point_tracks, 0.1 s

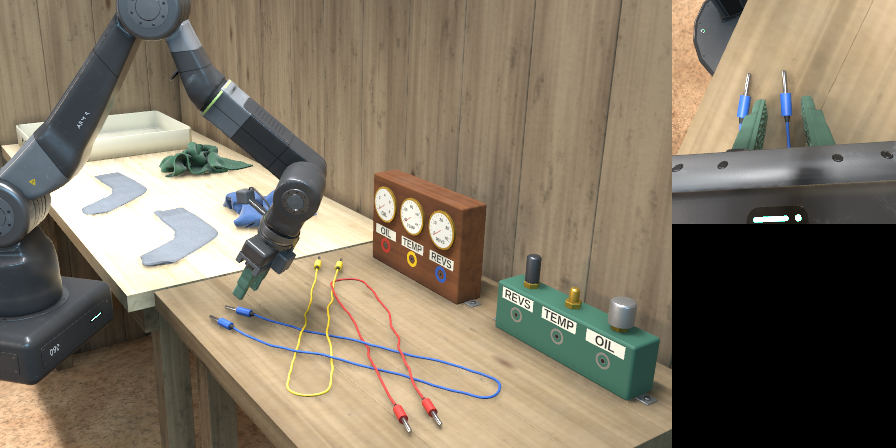R -157 112 1341, -44 73 51, 48 -29 83, 34. Base. Camera 1474, 0 -94 -34
0: (273.5, 236.9, 1.279)
1: (237.7, 291.4, 1.319)
2: (255.2, 280.5, 1.363)
base: (0.000, 0.000, 0.000)

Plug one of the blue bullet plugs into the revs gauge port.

0: (273.5, 239.2, 1.281)
1: (237.8, 293.6, 1.320)
2: (255.3, 282.6, 1.365)
